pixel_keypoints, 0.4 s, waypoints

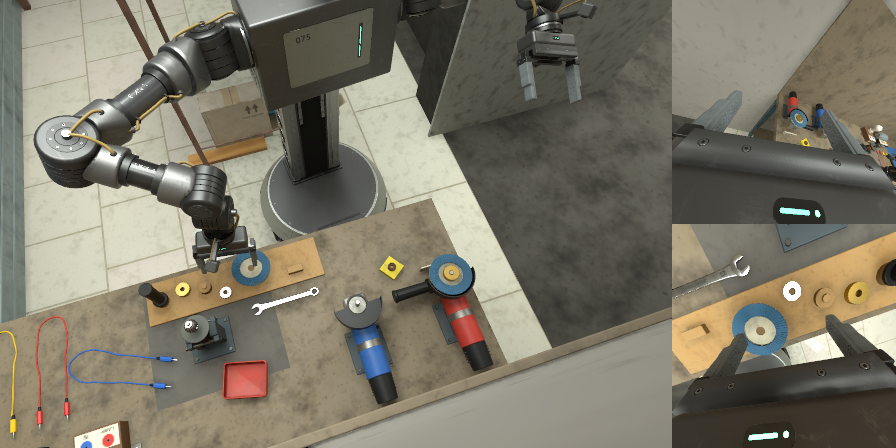R -260 98 1054, -4 59 81, -98 13 -15, 110. L 436 -257 866, 11 99 -5, -93 9 -37, 110. Base. Camera 1873, -1 -42 -91

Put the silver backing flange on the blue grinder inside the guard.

R377523511404582477366580497 L707221500 B500500501
